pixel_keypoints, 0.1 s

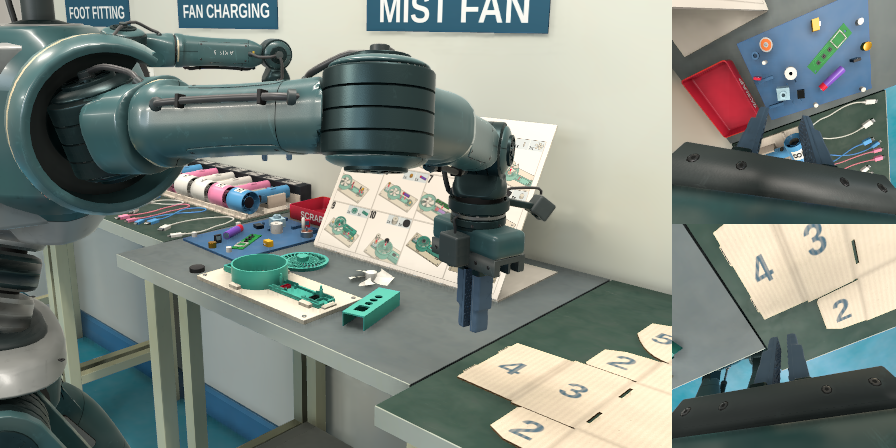R 166 114 892, 0 96 27, 52 23 -82, 10. L -126 -148 1567, 0 96 27, -99 4 -15, 40. Base. Camera 452, 0 -96 -27

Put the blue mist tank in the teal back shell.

R640497500 L438347514426432512453428517 B500500500
